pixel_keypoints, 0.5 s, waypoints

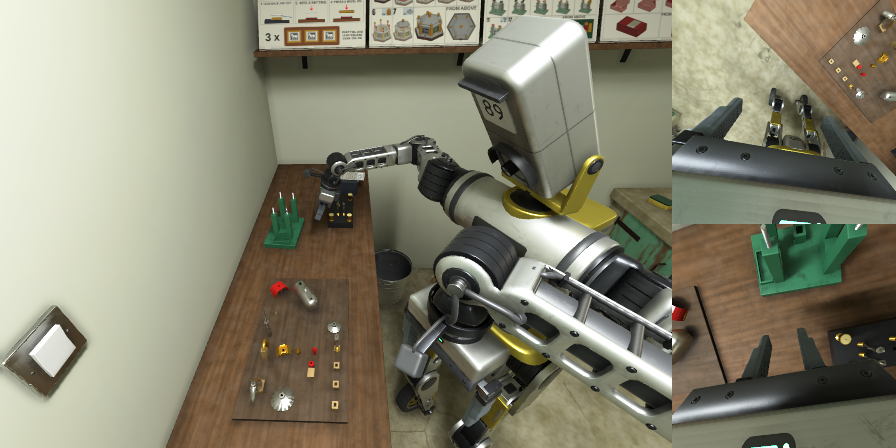R -62 -40 1154, -32 74 59, 5 -61 79, 37. L 140 205 434, 3 79 61, -47 -53 71, 110. Base. Camera 809, -3 -79 -61

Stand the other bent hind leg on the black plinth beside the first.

R490493347477545353479527359 L618642500 B500500500
